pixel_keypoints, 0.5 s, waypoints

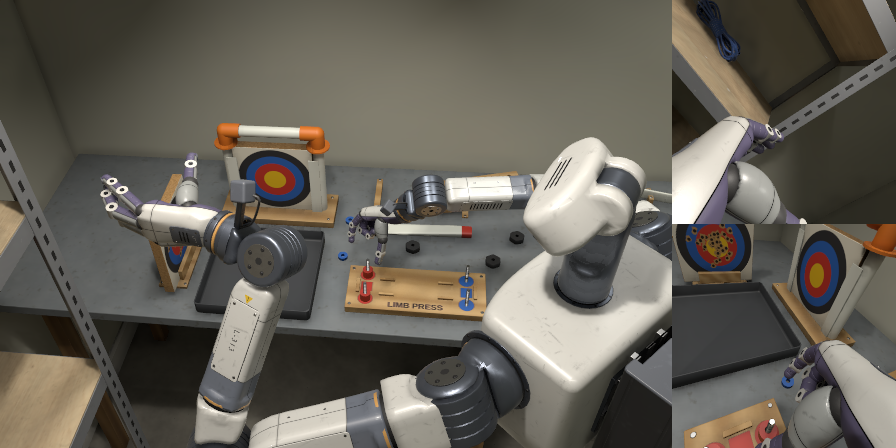R 65 55 1623, -28 85 45, -65 -51 56, 53, tips 15 -2 125, 15 89 124, 7 43 74, -10 40 66, -22 39 59. L -255 -71 968, -41 -68 61, 91 -31 26, 96, tips 15 12 123, 21 -106 124, 4 -106 125, -13 -107 122, -28 -104 102. Base. Camera 2091, -4 -72 -70

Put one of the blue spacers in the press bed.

R525443521520518525505503516t501517489i502488484m500500500r500500500l500500500 L339512500 B500500500
